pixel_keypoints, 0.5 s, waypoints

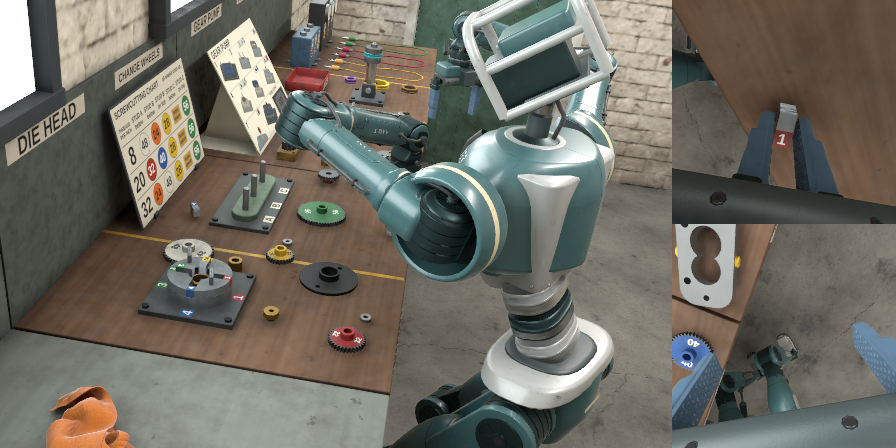R 284 -274 1822, -9 88 46, 88 -14 45, 110. L 126 1 1596, -11 88 47, -71 -40 58, 18. Base. Camera 760, 9 -88 -47

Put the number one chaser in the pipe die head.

R623259500 L567410494555485491562491497 B500500500
